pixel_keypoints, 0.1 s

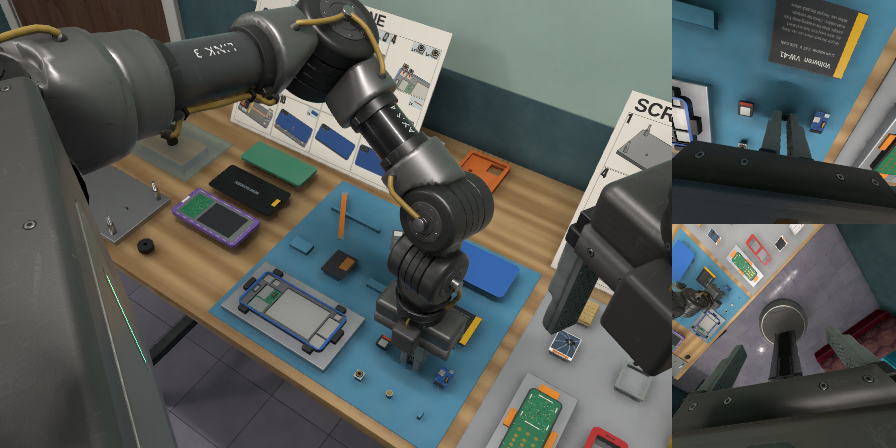R 163 93 330, 1 69 73, 43 65 -62, 110. L 110 191 872, 1 69 73, 81 42 -41, 9. Base. Camera 787, -1 -69 -73

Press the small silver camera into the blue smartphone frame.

R883538500 L582623498582703499568689497 B500500500
